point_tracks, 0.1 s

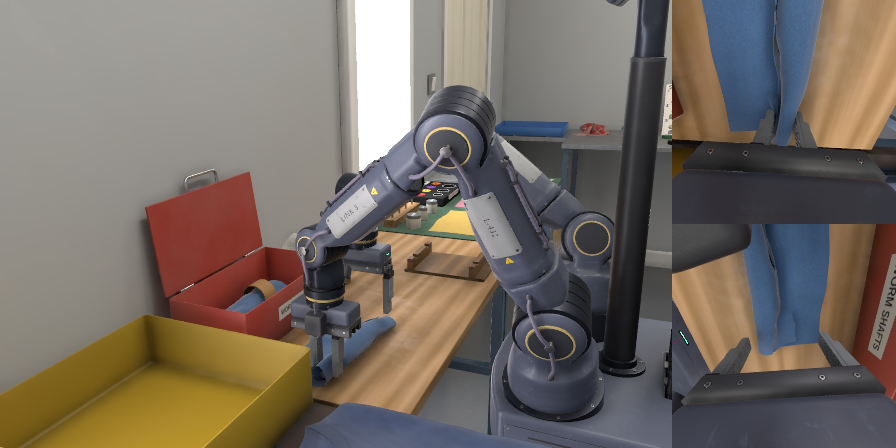R 51 154 1230, 4 96 28, -89 -10 45, 98. L -14 246 1078, 3 96 28, 89 10 -45, 27. Camera 560, -4 -96 -28
0: (359.1, 243.2, 1.196)
1: (388.5, 305.9, 1.203)
2: (334.1, 296.6, 1.257)
10: (324.1, 300.9, 1.044)
11: (338.9, 368.0, 1.067)
12: (315.1, 362.5, 1.088)

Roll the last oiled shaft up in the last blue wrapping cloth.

0: (362.4, 247.7, 1.197)
1: (391.8, 310.2, 1.204)
2: (337.3, 300.8, 1.257)
10: (324.1, 301.0, 1.044)
11: (338.9, 367.9, 1.067)
12: (315.1, 362.5, 1.088)
